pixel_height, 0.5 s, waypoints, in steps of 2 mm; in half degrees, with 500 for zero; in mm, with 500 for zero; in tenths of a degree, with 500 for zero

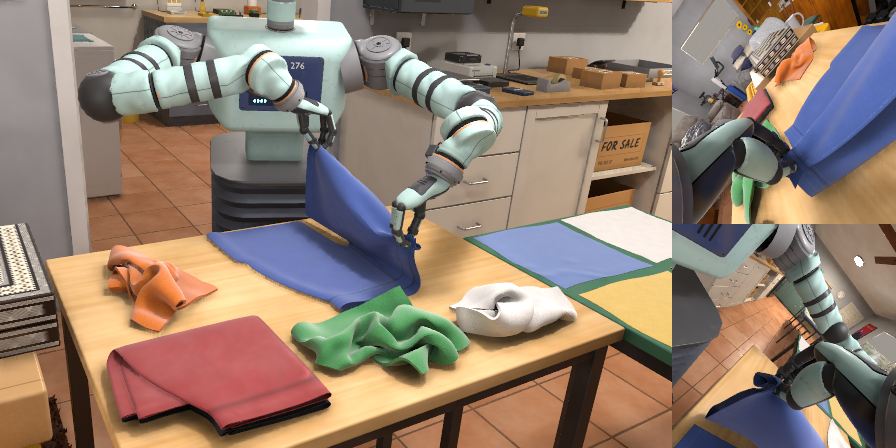R -16 335 1253, 17 98 9, 87 -19 46, 0, tips 11 38 102, 19 45 104, 4 48 105. L 145 417 990, 1 100 1, 83 -1 56, 0, tips 14 -35 103, 17 -48 105, 4 -45 104. Base. Camera 1311, 2 37 93, 100 -6 0

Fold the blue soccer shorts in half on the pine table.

R291152484506500489500t505521488i497484492m500491495 L393243446503500495500t503474486i500519491m500507496
